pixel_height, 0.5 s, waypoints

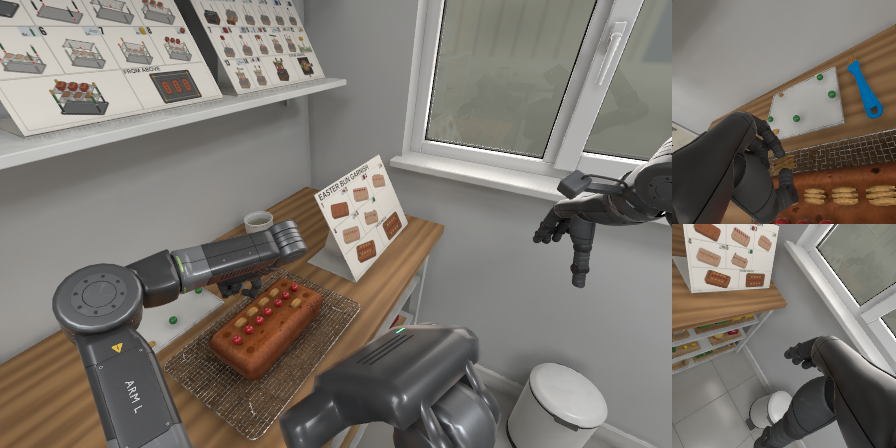R 374 328 435, 0 100 0, 5 0 100, 96, tips 15 -12 123, 21 106 124, 4 106 125, -13 107 122, -28 104 102. L -230 537 563, -16 99 3, 97 16 -17, 5, tips 17 -33 106, 18 -61 108, 6 -45 63, -10 -43 56, -22 -41 51. Base. Camera 679, 0 52 86, 100 0 0

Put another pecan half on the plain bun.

R558256350t500500500 L281305115501529505495t500495498i501504498m500500500r500500500l500500500 B500500500
